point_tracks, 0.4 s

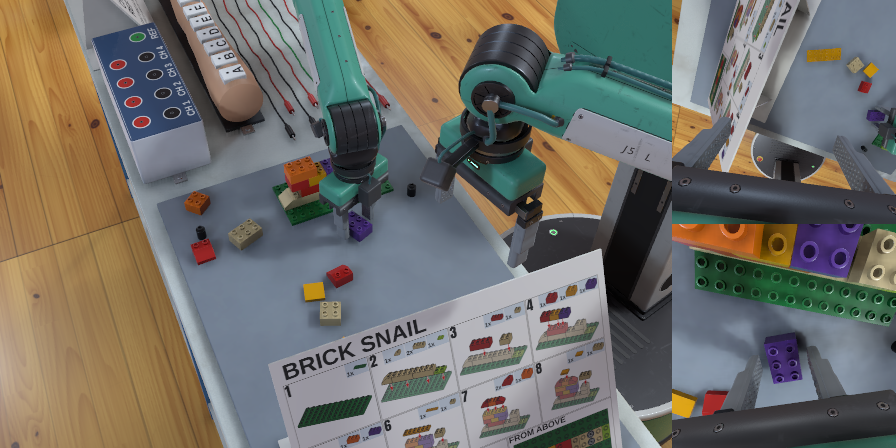R 33 -5 1313, 4 66 75, 71 -55 44, 49. L 162 -2 889, 3 66 75, -58 -60 55, 110. Base. Camera 1020, -3 -66 -75
0: (352.7, 169.0, 1.223)
1: (340.1, 231.7, 1.298)
2: (368.7, 208.9, 1.329)
10: (491.7, 142.7, 0.799)
11: (441.0, 188.0, 0.925)
12: (519.9, 257.1, 0.854)
base: (0.000, 0.000, 0.000)

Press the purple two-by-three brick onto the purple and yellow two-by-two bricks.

0: (352.5, 168.9, 1.224)
1: (350.0, 223.5, 1.310)
2: (358.8, 216.5, 1.319)
